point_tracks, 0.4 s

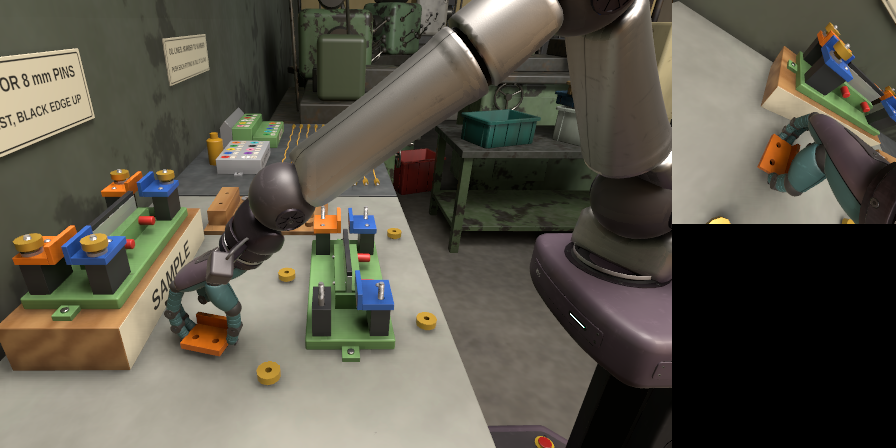R -175 147 570, -1 90 44, -97 -12 23, 53, tips 15 12 124, 24 80 126, 7 80 125, -10 41 56, -22 42 51. Base. Camera 408, 1 -90 -44
0: (195.5, 254.7, 0.517)
1: (231.5, 335.2, 0.561)
2: (184.1, 325.6, 0.578)
3: (0.015, 0.012, 0.124)
4: (0.024, 0.080, 0.126)
5: (0.007, 0.080, 0.125)
6: (-0.010, 0.041, 0.056)
7: (-0.022, 0.042, 0.051)
base: (0.000, 0.000, 0.000)

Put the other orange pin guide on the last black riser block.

0: (239.6, 201.3, 0.494)
1: (260.9, 294.7, 0.528)
2: (236.1, 276.4, 0.565)
3: (0.017, 0.036, 0.120)
4: (0.023, 0.067, 0.124)
5: (0.006, 0.070, 0.123)
6: (-0.010, 0.043, 0.055)
7: (-0.021, 0.042, 0.051)
